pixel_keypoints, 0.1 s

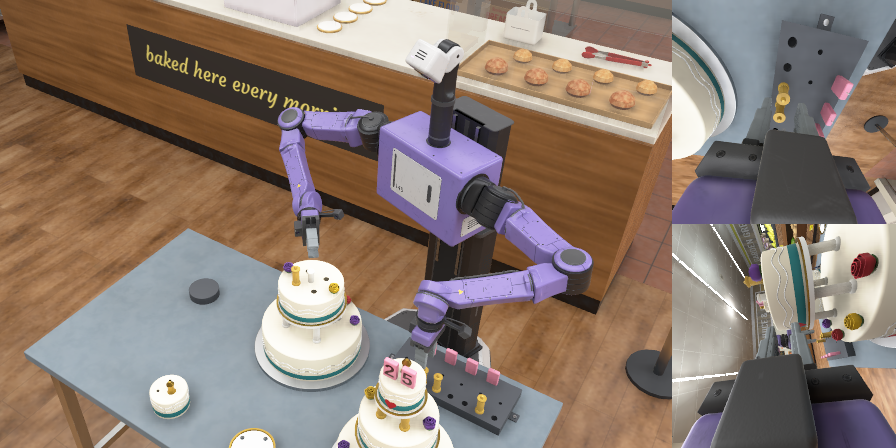R -63 70 1949, 11 61 -78, 0 79 62, 22. L 224 336 1774, -1 78 62, 55 -51 66, 35. Base. Camera 2202, 1 -79 -62

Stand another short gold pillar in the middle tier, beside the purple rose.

R473497500 L593649501593688500583708500 B500500500
